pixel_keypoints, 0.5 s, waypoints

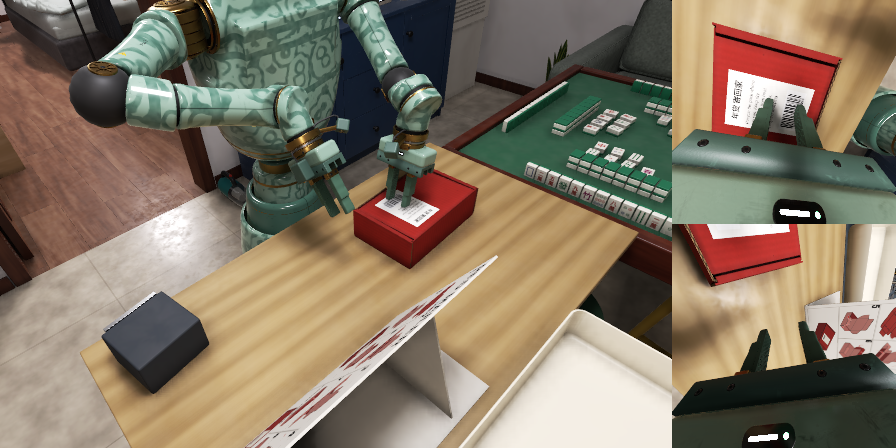R 8 -30 831, 47 86 19, 54 -11 -84, 40. L 133 -57 933, -9 85 52, -71 -42 56, 30. Base. Camera 1442, -5 -76 -65

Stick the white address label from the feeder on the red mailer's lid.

R472392489493480492511474492 L571387509552458508569473509
